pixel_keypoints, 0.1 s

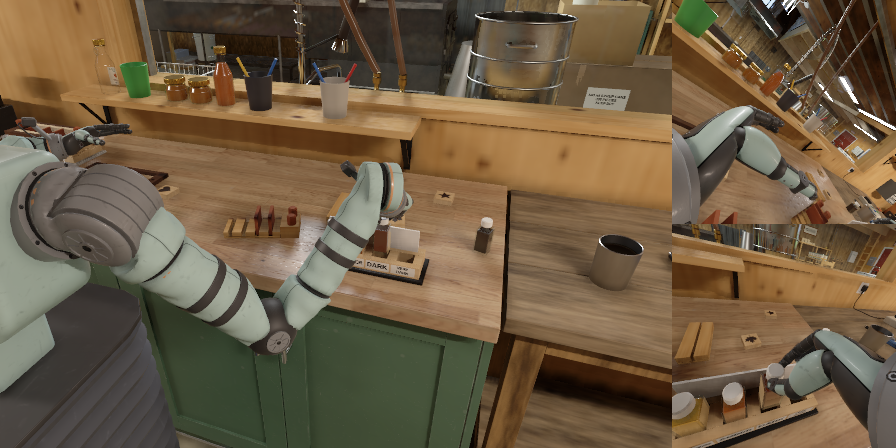R 98 -11 915, -27 49 83, 85 -28 44, 9, tips 13 24 104, 13 55 105, 6 37 53. L -528 -211 1075, 98 6 -19, -19 51 -84, 81, tips 13 10 103, 18 -89 104, 3 -89 105. Base. Camera 1494, 0 -86 -51

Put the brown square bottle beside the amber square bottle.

R571446504543496505551493501t501511497i502490497m500500500 L235365500266378500291356500 B500500500
